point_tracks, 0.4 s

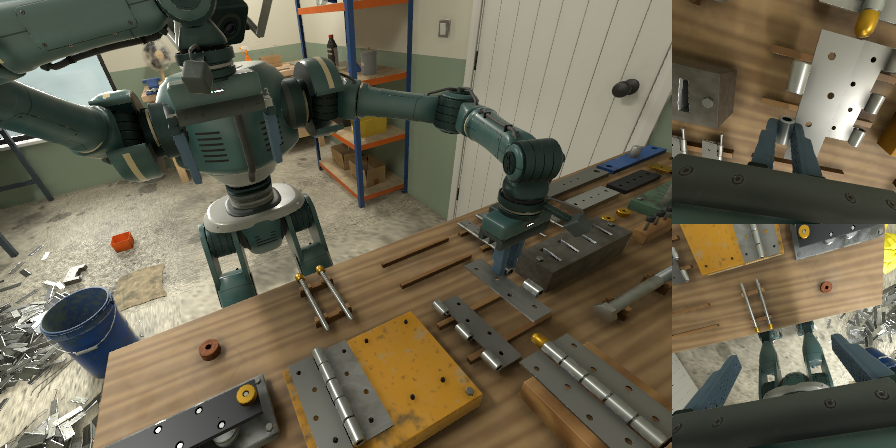R -147 -90 473, 10 82 57, -91 31 -28, 110. L 313 76 588, 11 82 57, -90 32 -29, 18. Base. Camera 509, -10 -82 -57
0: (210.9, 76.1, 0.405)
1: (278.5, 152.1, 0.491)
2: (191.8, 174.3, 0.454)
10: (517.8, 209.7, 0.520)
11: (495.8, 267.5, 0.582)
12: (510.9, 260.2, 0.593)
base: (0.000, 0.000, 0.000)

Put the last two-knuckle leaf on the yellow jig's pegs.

0: (210.7, 76.3, 0.405)
1: (278.4, 152.3, 0.491)
2: (191.7, 174.5, 0.454)
10: (477.5, 226.4, 0.486)
11: (462.6, 284.0, 0.551)
12: (471.4, 279.7, 0.557)
